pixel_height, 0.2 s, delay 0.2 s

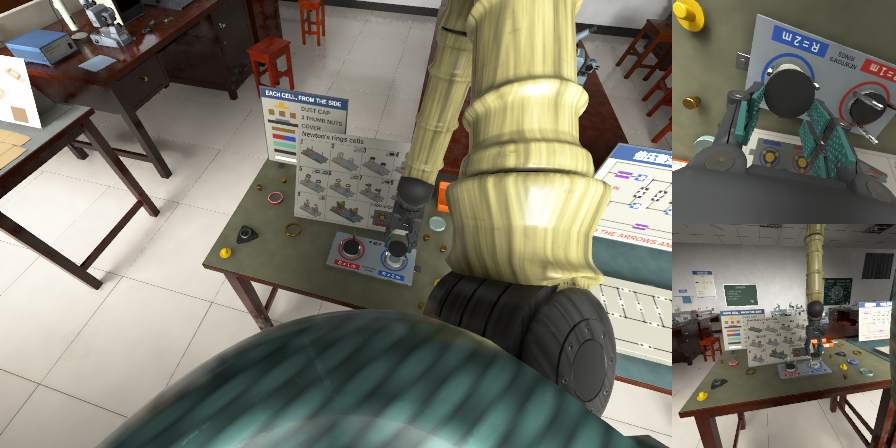R 191 756 494, 0 100 -1, -96 0 27, 54. Base. Head -38 54. Camera 833, 0 81 59, 100 0 0

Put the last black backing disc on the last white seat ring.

R396247035500500500492 B500500500
